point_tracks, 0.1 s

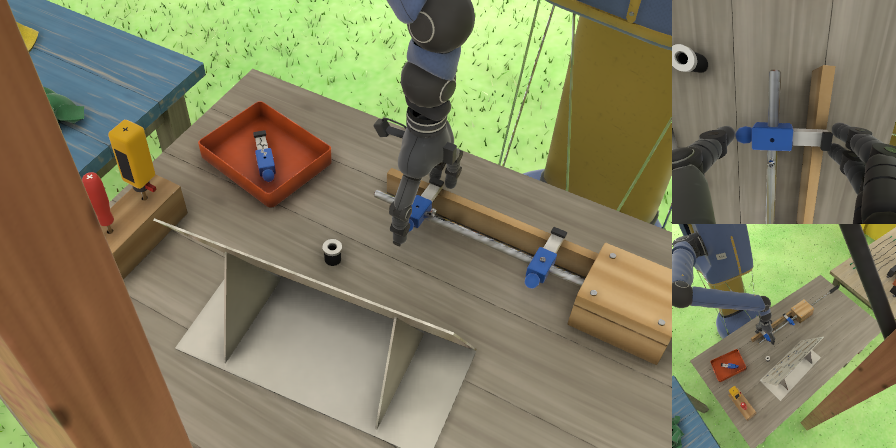R 144 -35 1307, 6 63 77, 54 -67 51, 125, tips 0 -77 177, 15 72 178, -15 71 178. Camera 1043, -4 -65 -76
0: (424.2, 150.9, 1.215)
1: (400.0, 231.3, 1.270)
2: (442.6, 173.8, 1.344)
3: (0.000, -0.077, 0.177)
4: (0.015, 0.072, 0.178)
5: (-0.015, 0.071, 0.178)

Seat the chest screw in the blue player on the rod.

0: (424.1, 150.7, 1.215)
1: (399.9, 231.2, 1.270)
2: (442.6, 173.6, 1.345)
3: (0.000, -0.075, 0.177)
4: (0.015, 0.073, 0.178)
5: (-0.015, 0.074, 0.178)
